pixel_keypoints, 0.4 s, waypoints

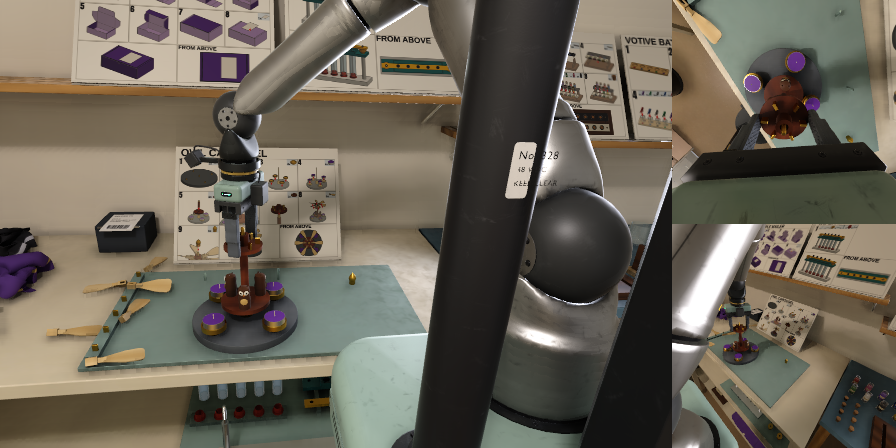R -168 32 769, -4 93 37, 20 -36 91, 68. Camera 1295, 4 -93 -36

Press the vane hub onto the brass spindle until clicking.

R404429500395542491417509508
